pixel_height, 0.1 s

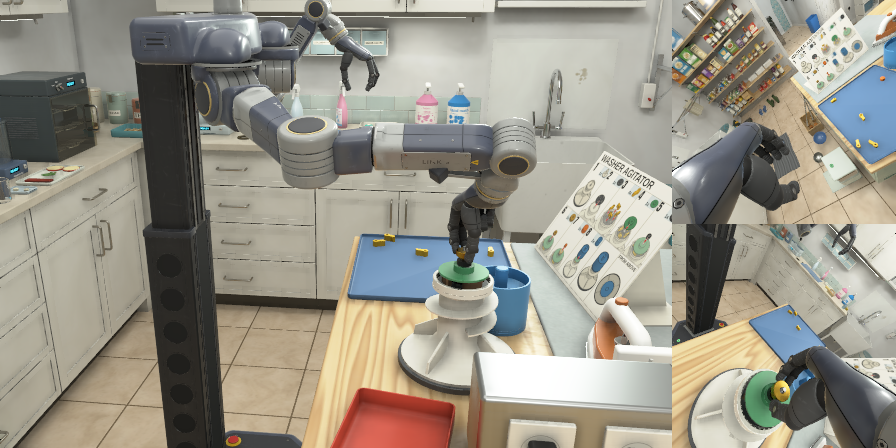R 225 411 1005, 0 100 0, -16 0 99, 27, tips 17 26 124, 24 67 126, 6 68 125, -10 41 57, -22 41 51. L 63 229 1784, 0 100 0, -99 0 11, 40, tips 15 -19 124, 21 -74 125, 4 -75 125, -12 -75 122, -27 -77 109. Base. Camera 635, 0 34 94, 100 0 0

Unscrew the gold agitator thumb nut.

R464249224500520501507t499496500i500504500m500504500r500500500l501499500 L357085406500500500501t500500500i500501500m500499500r500500500l500500500 B500500500
